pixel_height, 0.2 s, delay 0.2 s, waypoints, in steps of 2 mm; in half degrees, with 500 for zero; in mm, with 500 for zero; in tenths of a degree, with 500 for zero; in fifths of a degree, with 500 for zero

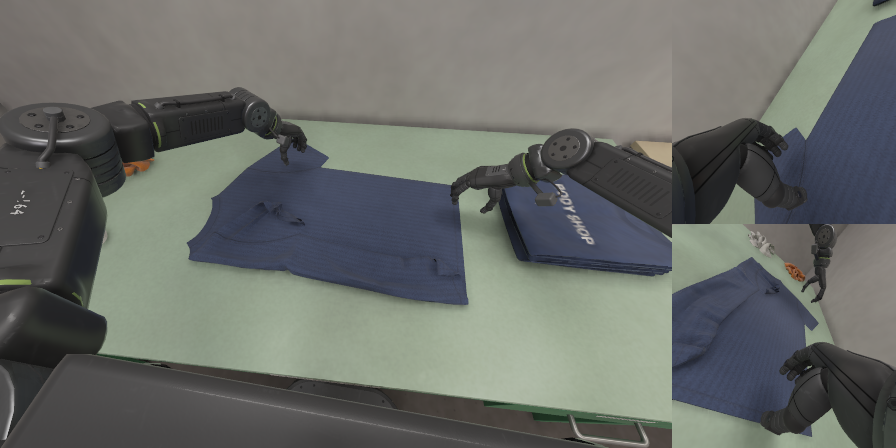R 309 474 393, 1 100 0, -88 1 48, 50, tips 13 8 104, 18 70 105, 3 71 105, -11 71 103, -23 73 92. L -114 479 572, 0 100 0, -56 0 -83, 50, tips 13 -8 104, 18 -71 105, 3 -71 106, -11 -71 102, -23 -73 92. Base. Head 9 54. Camera 1380, 0 81 58, 100 0 0

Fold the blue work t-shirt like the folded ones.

R469204453500500500501t500500500i500500500r500500500l500500500 L293154450500500500499t500500500i500500500m500499500r500500500l500500500 B578494473 E500499
